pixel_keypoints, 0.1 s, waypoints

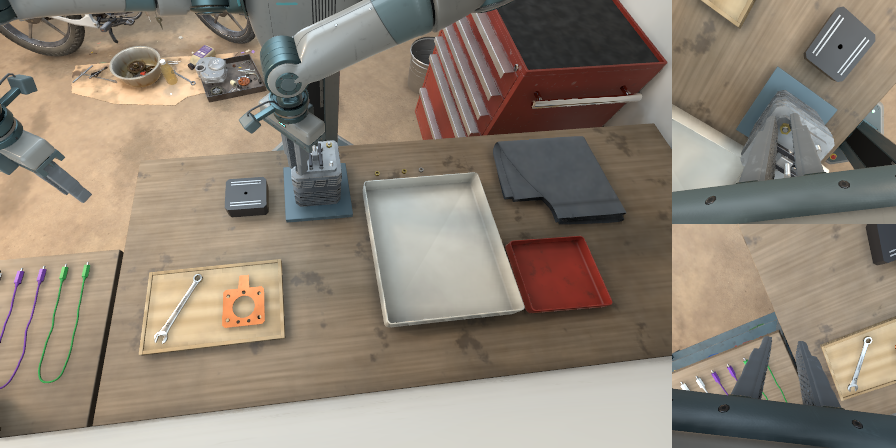R -526 -66 673, -2 44 90, 91 38 -16, 33. L -86 -133 762, -2 44 90, -76 -59 27, 18. Base. Camera 813, 2 -44 -90

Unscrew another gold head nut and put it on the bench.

R191392500229442500249456500 L455354502457400505463419499 B500500500
